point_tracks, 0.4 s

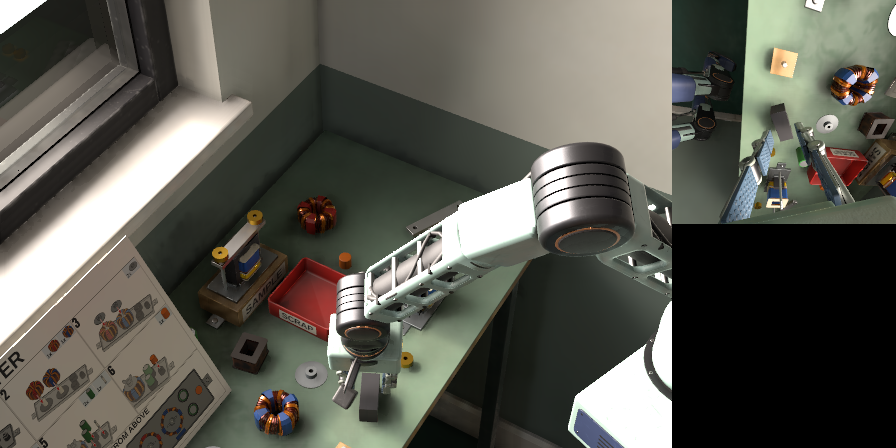R 46 225 1563, 5 44 89, -100 -5 8, 40. Camera 2120, -3 -69 -72
0: (365.3, 351.2, 1.456)
1: (387.9, 380.6, 1.561)
2: (346.6, 378.1, 1.566)

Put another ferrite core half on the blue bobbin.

0: (365.9, 359.0, 1.472)
1: (388.2, 387.6, 1.577)
2: (347.3, 385.2, 1.582)
